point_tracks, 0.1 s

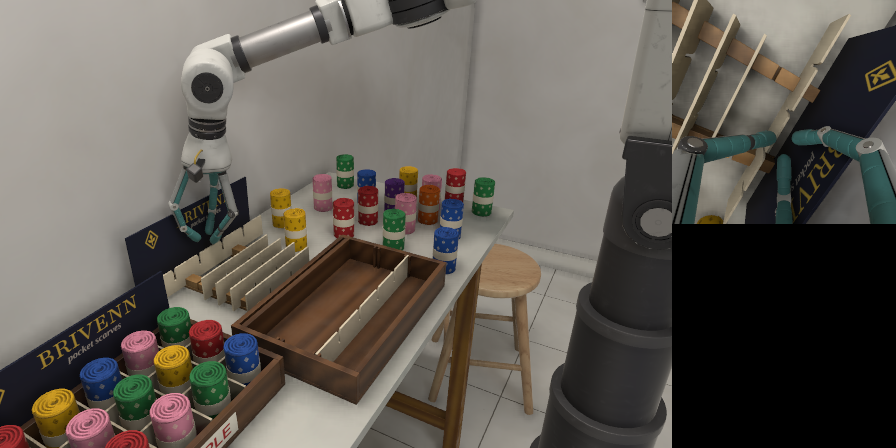R -239 19 970, -14 83 54, -84 -39 38, 20, tips 0 -16 199, 14 8 199, -14 8 199. Base. Camera 531, -2 -89 -46
0: (206.1, 176.0, 0.905)
1: (213.9, 237.5, 0.962)
2: (197.5, 228.9, 0.978)
3: (0.000, -0.016, 0.199)
4: (0.014, 0.008, 0.199)
5: (-0.014, 0.008, 0.199)
base: (0.000, 0.000, 0.000)

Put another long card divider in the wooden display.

0: (206.1, 177.0, 0.906)
1: (214.1, 238.4, 0.963)
2: (197.5, 229.8, 0.978)
3: (0.000, -0.017, 0.199)
4: (0.014, 0.009, 0.199)
5: (-0.014, 0.009, 0.199)
